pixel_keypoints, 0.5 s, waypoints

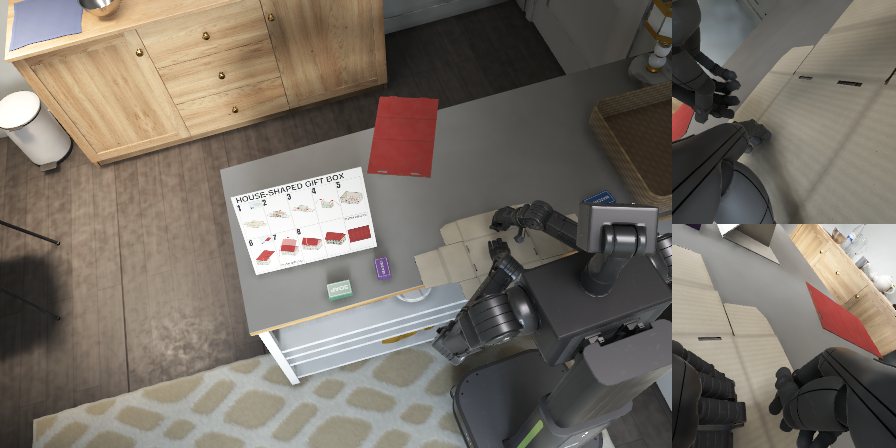R 536 18 1928, 12 50 86, -73 -54 41, 0, tips 32 64 83, 18 45 104, 4 37 98, -9 29 86, -15 26 77. L 540 132 1923, 12 50 86, -6 87 -49, 81, tips 13 31 89, 18 -109 90, 3 -113 90, -11 -111 87, -26 -105 70. Base. Camera 2518, -12 -50 -86

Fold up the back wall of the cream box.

R664437527663469525658464525t505502496i500499500m500501499r500500500l501498492 L669534505665583502663542504t499500500i500501500m503526510r500500500l500500499 B500500500
